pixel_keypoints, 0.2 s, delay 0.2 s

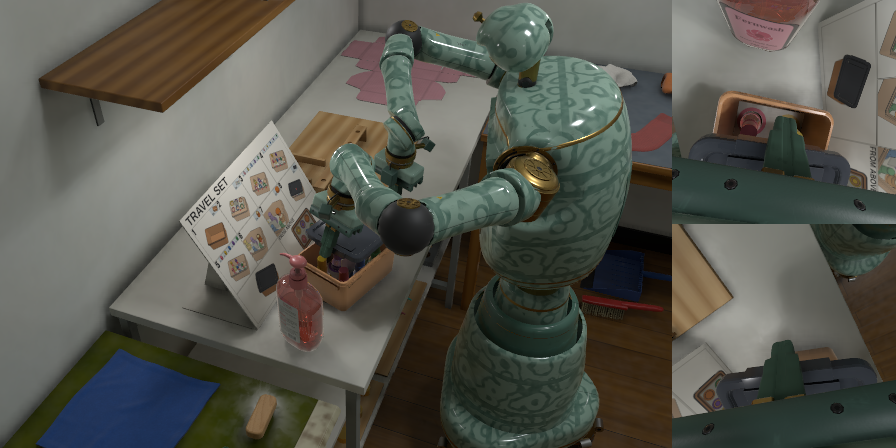R 137 -56 1625, -5 72 69, 76 48 -44, 0. L -22 58 1478, -27 84 47, -76 -48 44, 0. Base. Camera 1898, -2 -78 -63

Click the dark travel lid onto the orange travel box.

R550419484540474485549481483 L493481486476548487483555487 B500500500
